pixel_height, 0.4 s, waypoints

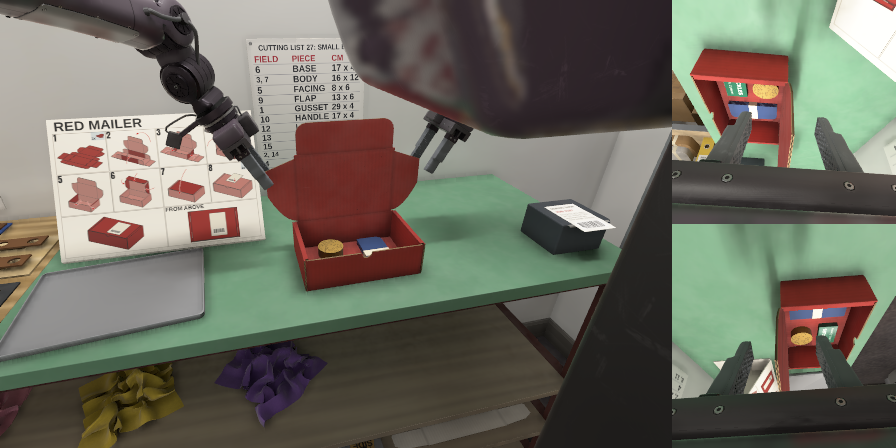R 185 251 738, -49 87 -11, 25 2 -97, 62. L -140 251 656, 48 87 13, -24 -1 97, 62. Base. Camera 434, 0 48 88, 100 0 0

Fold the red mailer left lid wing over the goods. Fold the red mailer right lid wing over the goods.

R416170162501500500500 L270184162501500500500 B500500500
